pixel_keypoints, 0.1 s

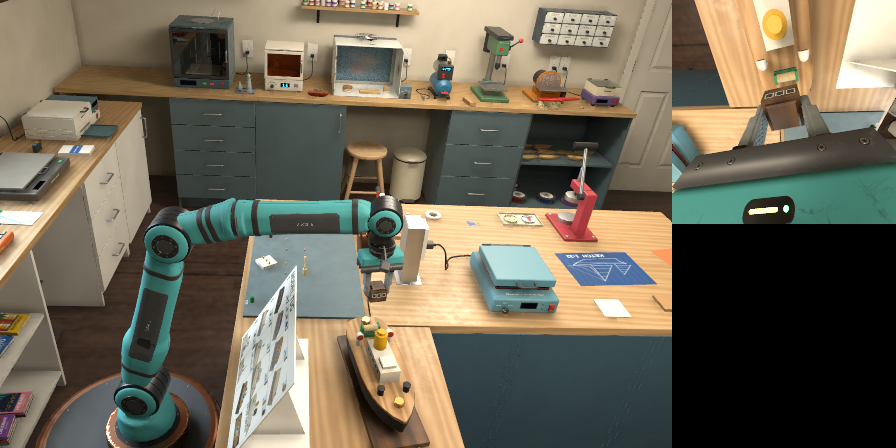R 108 174 1468, -6 86 51, -97 7 -24, 44. Base. Camera 1127, 6 -86 -51

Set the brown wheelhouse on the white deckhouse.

R552569452558625453537629454 B500500500
